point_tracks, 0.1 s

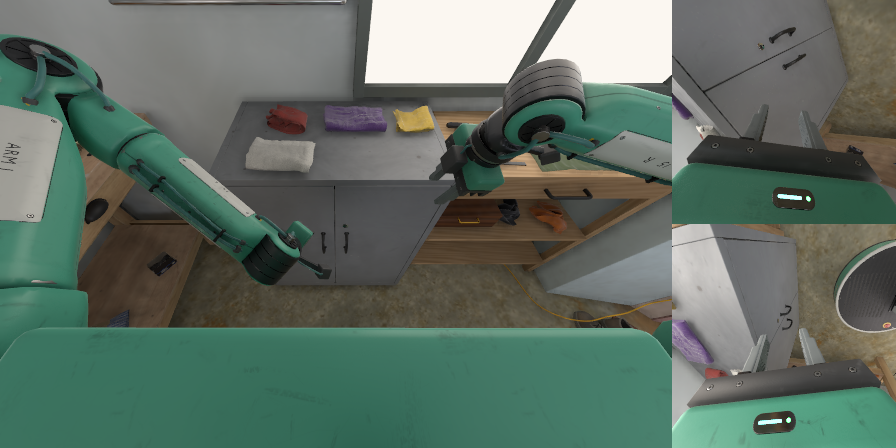R 213 -75 463, -15 32 94, 6 95 -32, 45. L -94 42 587, 7 -7 100, -62 78 9, 46. Base. Head 0 55. Camera 1358, 0 -57 -82
0: (482.3, 150.4, 0.351)
1: (434.9, 172.9, 0.473)
2: (441.4, 201.1, 0.453)
10: (286.0, 247.2, 0.468)
11: (291.5, 248.8, 0.590)
12: (306.6, 229.4, 0.584)
base: (0.000, 0.000, 0.000)
head: (0.001, 0.959)

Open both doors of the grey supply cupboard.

0: (482.2, 150.4, 0.351)
1: (434.9, 172.9, 0.473)
2: (441.4, 201.1, 0.453)
10: (283.2, 257.7, 0.497)
11: (288.6, 252.9, 0.621)
12: (305.3, 237.2, 0.611)
